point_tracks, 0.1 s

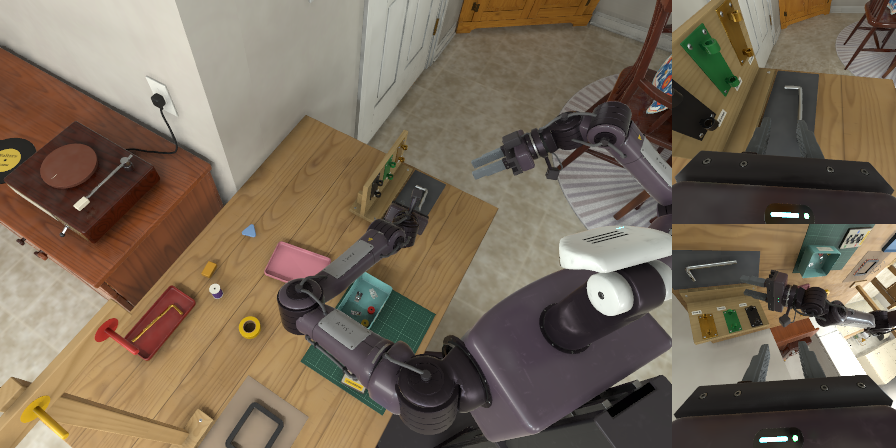R 343 -135 1058, -81 33 49, -20 63 -75, 40. L 218 -49 1302, 22 -33 92, 91 42 -7, 36. Base. Camera 1932, 1 -49 -87
0: (527.6, 146.5, 0.999)
1: (476.3, 160.8, 1.080)
2: (477.5, 174.0, 1.035)
10: (405.2, 219.6, 1.192)
11: (416.8, 210.5, 1.300)
12: (399.5, 202.8, 1.304)
base: (0.000, 0.000, 0.000)

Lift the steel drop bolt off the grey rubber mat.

0: (529.8, 143.1, 0.996)
1: (480.0, 162.4, 1.079)
2: (478.9, 169.5, 1.027)
10: (410.7, 212.9, 1.220)
11: (425.4, 205.2, 1.323)
12: (408.2, 198.1, 1.333)
